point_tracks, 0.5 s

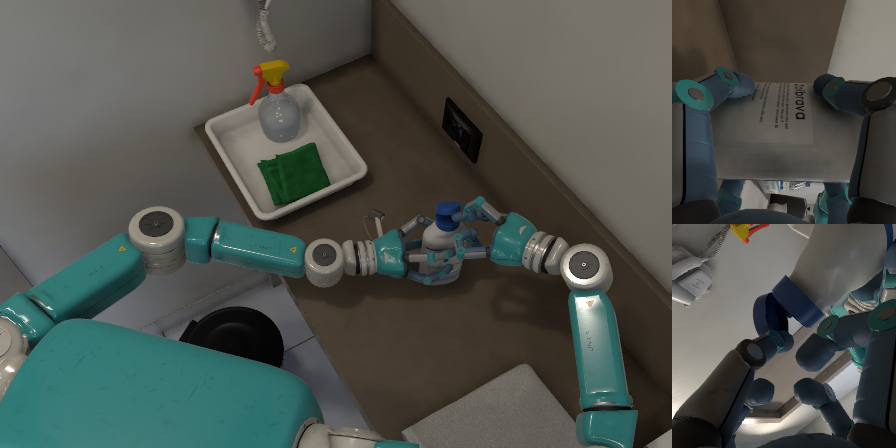R 196 -8 1116, -78 -36 51, -60 67 -43, 6, tips 0 0 123, 20 0 91, 0 19 91, -19 0 91. L 191 42 1223, 99 -12 9, -10 -98 -19, 57, tips 0 36 122, 36 0 123, 0 -35 123, -34 0 123. Camera 1140, -3 -56 -83
0: (526.3, 246.1, 1.054)
1: (461.7, 212.5, 1.121)
2: (453.3, 223.2, 1.110)
3: (0.000, 0.000, 0.123)
4: (0.020, 0.000, 0.091)
5: (0.000, 0.019, 0.091)
6: (-0.019, 0.000, 0.091)
10: (376.4, 255.4, 1.213)
11: (441.8, 225.3, 1.216)
12: (445.2, 268.0, 1.230)
13: (0.000, 0.036, 0.122)
14: (0.036, 0.000, 0.123)
15: (0.000, -0.035, 0.123)
16: (-0.034, 0.000, 0.123)

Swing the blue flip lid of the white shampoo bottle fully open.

0: (518.4, 213.5, 1.038)
1: (455.9, 193.6, 1.123)
2: (447.5, 204.2, 1.112)
5: (0.000, 0.020, 0.091)
10: (376.2, 255.6, 1.213)
11: (442.0, 229.6, 1.218)
12: (444.7, 264.1, 1.229)
13: (0.000, 0.013, 0.114)
14: (-0.002, -0.005, 0.105)
15: (-0.001, 0.003, 0.104)
16: (0.004, -0.005, 0.104)
